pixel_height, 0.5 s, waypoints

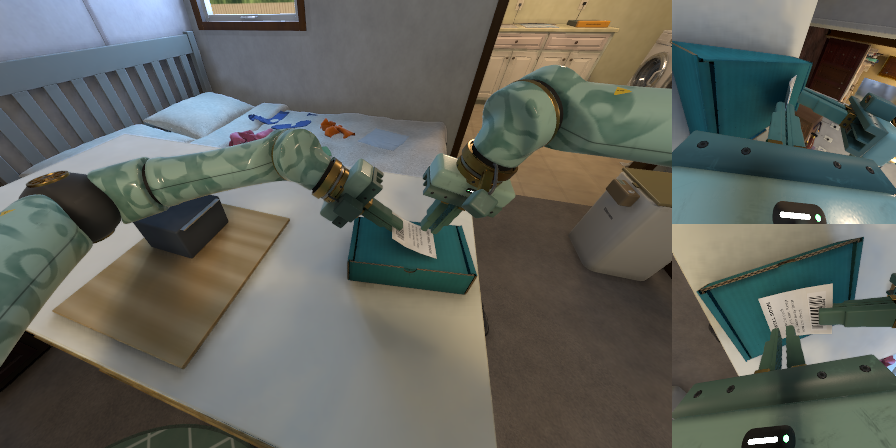R 162 298 323, -24 95 17, -95 -27 17, 8. L 97 298 325, 80 58 -14, 57 -82 -10, 0. Base. Head 14 42. Camera 391, -1 67 74, 100 2 0

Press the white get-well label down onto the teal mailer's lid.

R421234067500500500501 L389228079500500500501 B500500500
